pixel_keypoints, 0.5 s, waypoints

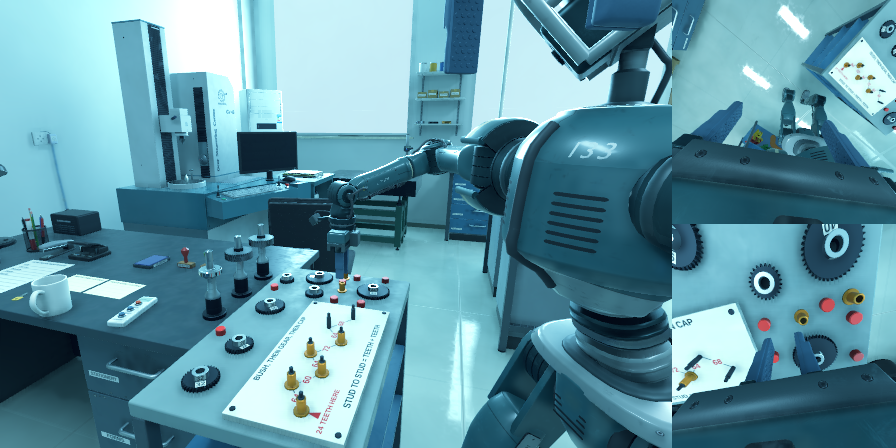R 16 126 968, 0 97 25, 30 -24 92, 30. L 92 -97 184, 0 97 26, -15 -26 96, 110. Base. Camera 445, 0 -97 -26

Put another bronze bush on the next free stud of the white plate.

R505513543502580543508570541 L716047499 B500500500
